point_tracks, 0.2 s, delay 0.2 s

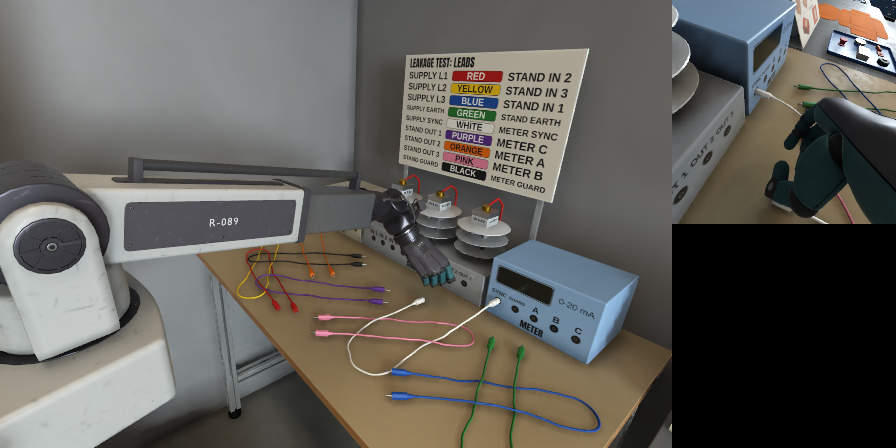R 251 139 929, 27 71 65, 58 42 -70, 2, tips 17 32 104, 18 63 104, 7 35 84, -8 30 75, -18 31 65. Base. Camera 557, 1 -92 -38
0: (430.7, 246.2, 0.851)
1: (432.1, 276.3, 0.936)
2: (438.9, 280.9, 0.921)
3: (0.017, 0.032, 0.104)
4: (0.018, 0.063, 0.104)
5: (0.007, 0.035, 0.084)
6: (-0.008, 0.030, 0.075)
7: (-0.018, 0.031, 0.065)
base: (0.000, 0.000, 0.000)

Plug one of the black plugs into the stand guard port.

0: (382.7, 230.3, 0.935)
1: (389.7, 260.7, 1.016)
2: (394.6, 264.8, 0.999)
3: (0.017, 0.031, 0.103)
5: (0.006, 0.036, 0.087)
6: (-0.008, 0.032, 0.077)
7: (-0.018, 0.032, 0.070)
